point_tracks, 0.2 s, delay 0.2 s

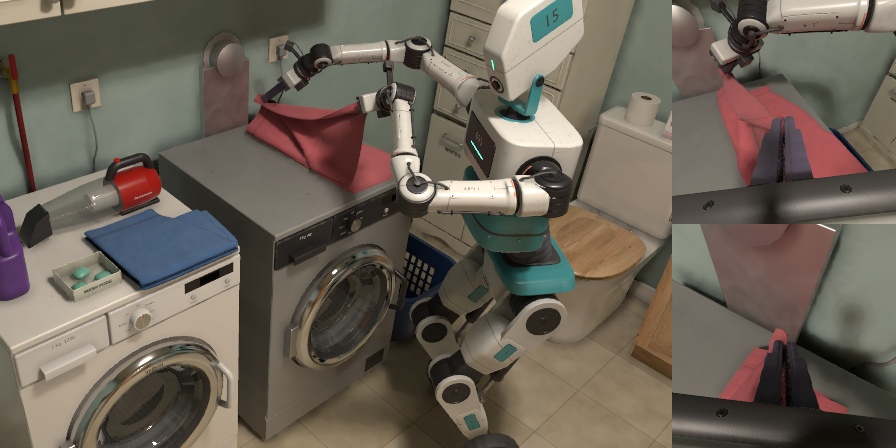R -227 -413 2311, -70 38 60, 40 -48 78, 5. L 78 -343 2034, -33 -8 94, 92 -24 31, 4. Base. Camera 1937, 8 -83 -56
0: (290.0, 78.0, 2.239)
1: (263.7, 97.9, 2.302)
2: (267.4, 95.3, 2.321)
10: (378.3, 99.9, 1.921)
11: (365.8, 102.7, 2.038)
12: (358.2, 104.3, 2.030)
base: (0.000, 0.000, 0.000)

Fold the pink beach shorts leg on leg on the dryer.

0: (277.1, 83.4, 2.198)
1: (249.9, 103.9, 2.255)
2: (253.0, 101.2, 2.274)
10: (373.7, 103.8, 1.895)
11: (358.0, 106.9, 2.009)
12: (351.8, 108.5, 2.001)
base: (-0.006, 0.000, -0.071)
